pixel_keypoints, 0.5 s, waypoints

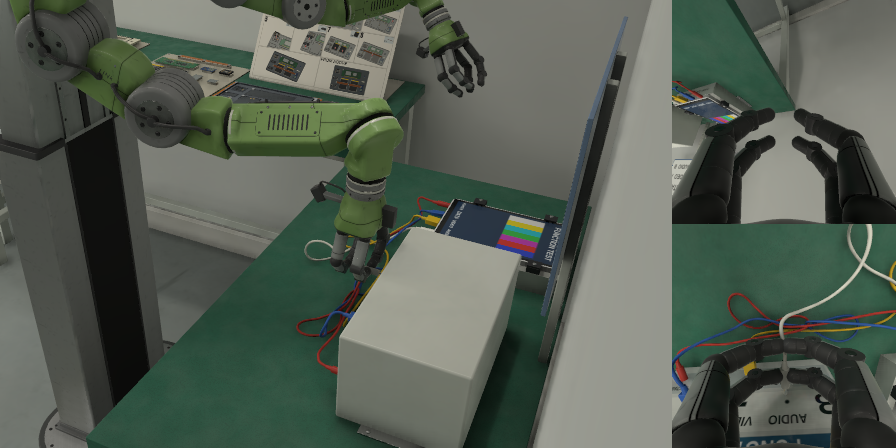R 36 76 1154, -5 84 54, 45 -47 76, 0, tips 18 -5 130, 18 5 130, -18 10 130, -18 -9 130. L 297 -309 1582, 44 90 0, 72 -35 60, 20, tips 18 18 147, 18 -18 147, -18 -18 147, -18 18 146. Base. Camera 769, 3 -84 -54

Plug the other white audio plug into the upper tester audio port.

R533477496524576495531563498t500519484i500471474m500471477r500528476 L608221500t500500500i500499500m500500500r500500500
